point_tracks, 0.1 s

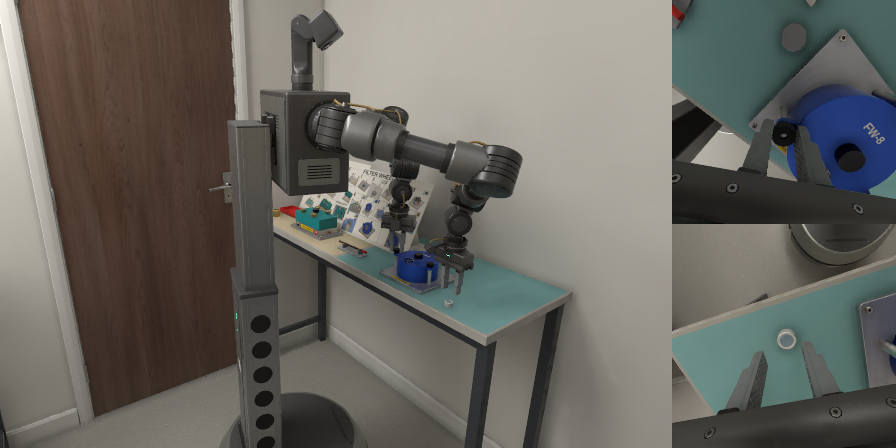R 342 189 1318, -1 96 29, -53 -26 81, 39. L 213 84 1545, -1 95 30, 93 13 -36, 24. Base. Camera 639, 1 -95 -30
0: (453.6, 248.6, 1.283)
1: (457.4, 290.1, 1.294)
2: (442.8, 282.8, 1.342)
10: (397.9, 214.1, 1.509)
11: (402.1, 248.0, 1.537)
12: (389.9, 246.2, 1.553)
base: (0.000, 0.000, 0.000)

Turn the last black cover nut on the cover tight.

0: (453.5, 248.6, 1.283)
1: (457.3, 290.2, 1.294)
2: (442.7, 282.8, 1.342)
10: (397.5, 214.2, 1.508)
11: (398.8, 248.6, 1.532)
12: (392.2, 245.8, 1.557)
